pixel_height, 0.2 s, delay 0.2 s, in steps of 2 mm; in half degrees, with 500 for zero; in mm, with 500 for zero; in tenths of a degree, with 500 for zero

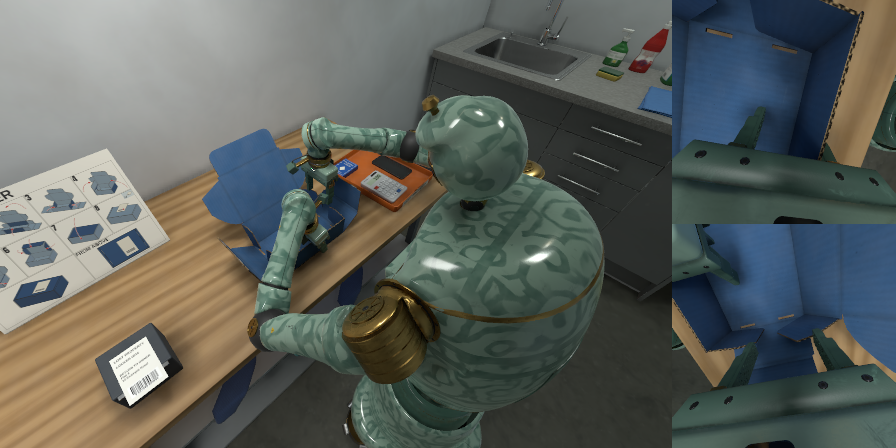R -45 651 718, -2 100 2, -71 -3 71, 77. L -51 735 585, 17 96 23, 70 4 -71, 51. Base. Camera 1551, 1 74 67, 100 -1 0

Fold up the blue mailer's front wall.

R324200443498500498491 L316244402497500498500 B500500500
